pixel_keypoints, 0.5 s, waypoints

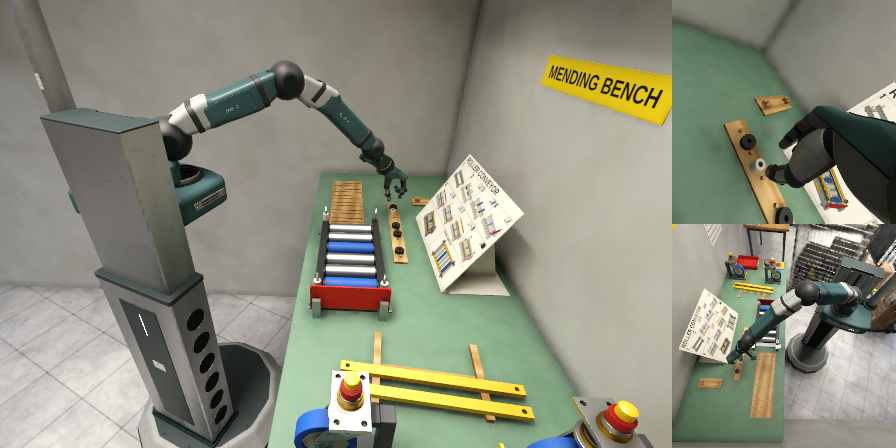R 221 -103 1272, 0 85 53, 92 -21 33, 18, tips 15 24 124, 16 70 125, 6 43 75. Base. Camera 654, 2 -86 -52

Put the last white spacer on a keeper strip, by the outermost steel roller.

R559427515552471514561468514t501500500i500500500m500500500 B500500500
